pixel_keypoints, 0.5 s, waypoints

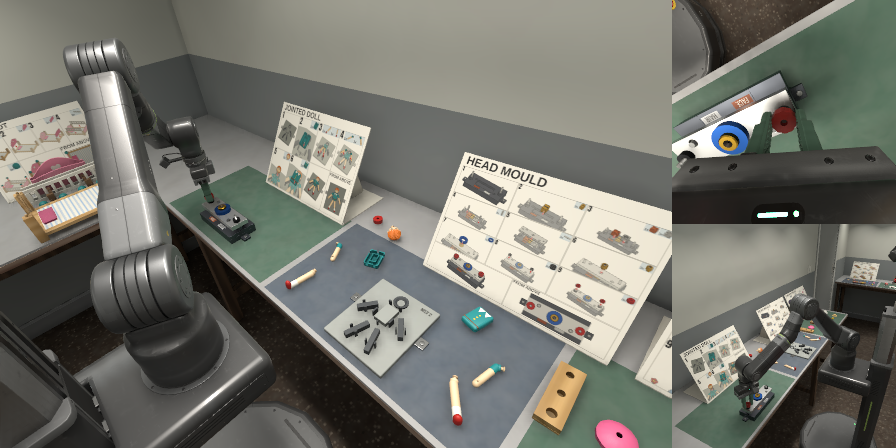R -419 -94 1200, 11 79 60, -37 -53 76, 28. Base. Camera 687, -11 -79 -60

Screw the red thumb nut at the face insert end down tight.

R361408500370458511375454489
